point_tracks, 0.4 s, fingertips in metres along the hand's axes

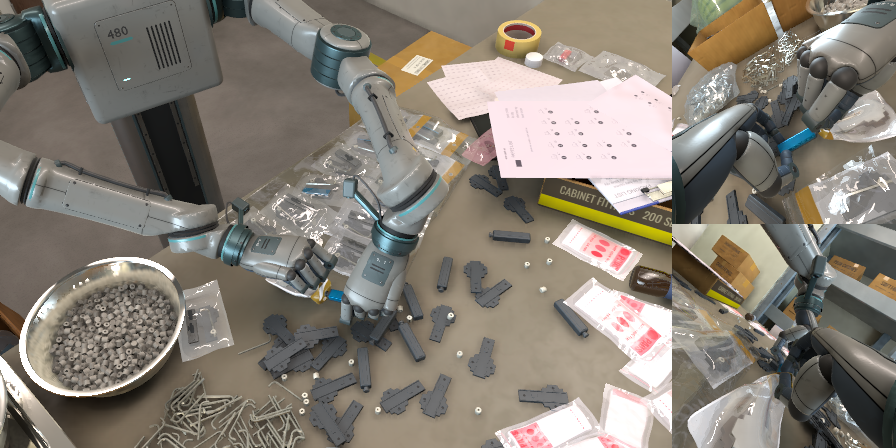R -15 93 916, 62 65 44, 72 -26 -65, 0, tips 16 40 104, 21 50 102, 7 32 70, -8 29 64, -17 31 56. L 37 122 905, -2 47 88, 45 -78 42, 0, tips 19 -35 104, 19 -60 104, 7 -33 70, -8 -29 64, -17 -31 57. Camera 1562, -5 -67 -74
0: (273.5, 233.3, 0.864)
1: (320.6, 283.7, 0.923)
2: (329.7, 281.3, 0.910)
3 thumb: (0.016, 0.040, 0.104)
4 index: (0.021, 0.050, 0.102)
5 middle: (0.007, 0.032, 0.070)
6 ring: (-0.008, 0.029, 0.064)
7 little: (-0.017, 0.031, 0.056)
10: (363.7, 271.5, 0.799)
11: (361.7, 296.8, 0.909)
12: (356.1, 307.8, 0.901)
13 thumb: (0.019, -0.035, 0.104)
14 index: (0.019, -0.060, 0.104)
15 middle: (0.007, -0.033, 0.070)
16 ring: (-0.008, -0.029, 0.064)
17 little: (-0.017, -0.031, 0.057)

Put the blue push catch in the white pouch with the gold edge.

0: (273.6, 233.3, 0.864)
1: (320.6, 283.7, 0.923)
2: (329.7, 281.3, 0.910)
3 thumb: (0.018, 0.047, 0.100)
4 index: (0.021, 0.045, 0.098)
6 ring: (-0.009, 0.029, 0.062)
7 little: (-0.017, 0.031, 0.057)
10: (360.6, 271.6, 0.799)
11: (359.0, 297.1, 0.909)
12: (353.3, 308.0, 0.901)
13 thumb: (0.020, -0.048, 0.095)
14 index: (0.021, -0.047, 0.096)
16 ring: (-0.009, -0.028, 0.063)
17 little: (-0.016, -0.031, 0.058)
